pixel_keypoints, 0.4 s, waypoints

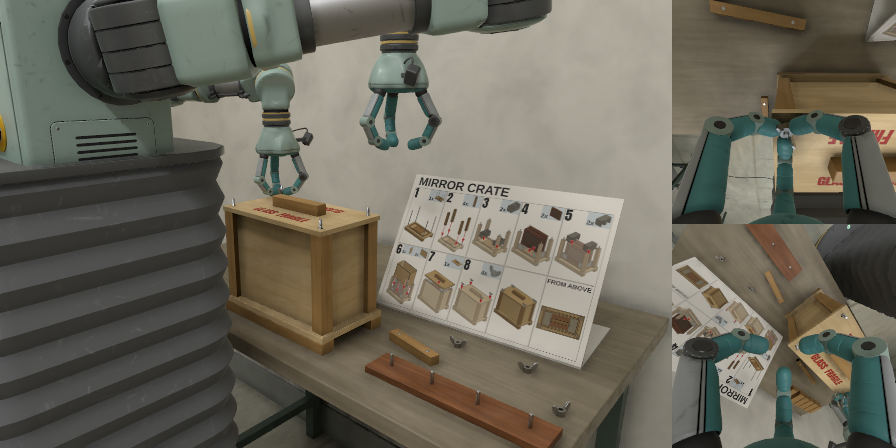R 100 -124 849, 1 96 27, -91 -10 39, 37, tips 0 -26 133, 23 13 133, -23 13 133. L -123 -63 1129, 2 96 26, 97 5 -23, 10, tips 0 15 133, 10 -6 132, -11 -5 132. Base. Camera 1261, -1 -97 -26

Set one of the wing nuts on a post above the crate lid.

R561273500577387499542385501t500499500i500500500m500500500 L443373504446457497444454507t500496498i498504498m503503498
